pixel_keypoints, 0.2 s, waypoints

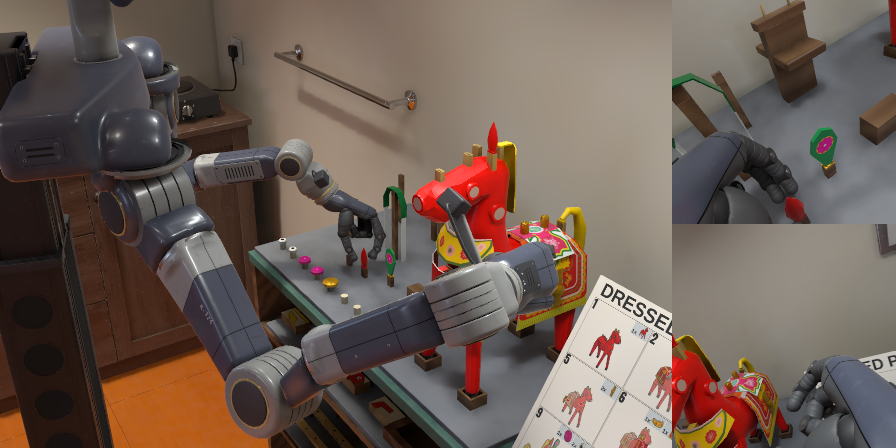R 203 54 1003, -14 9 99, 95 -26 15, 20, tips 17 23 106, 17 72 107, 6 44 74, -10 40 66, -21 39 60. L 55 60 1631, 12 98 13, -96 15 -23, 24, tips 15 -28 124, 23 -66 126, 6 -67 126, -10 -40 66, -21 -39 60. Base. Camera 832, -4 -90 -44

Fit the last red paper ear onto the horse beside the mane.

R696555500644569500676555500t500500500i500501500m500500500r500500500l500500500 L520464501515554501538548502t500500500i500500500m500500500r500500500l500500500 B500500500
